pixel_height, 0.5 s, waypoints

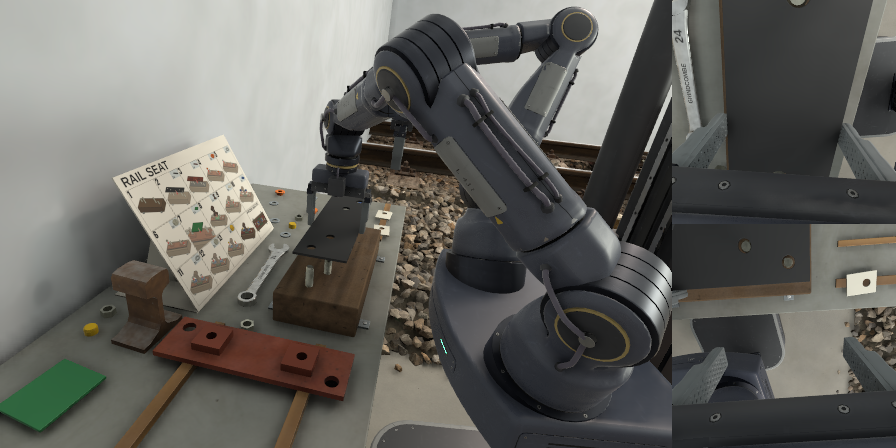R 162 229 899, 0 100 0, 20 0 98, 110. L 28 350 772, 0 100 0, 98 0 -22, 103. Base. Camera 514, 3 42 91, 100 -8 0

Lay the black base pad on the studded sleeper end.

R396157285 L335235132500500500490 B500500500
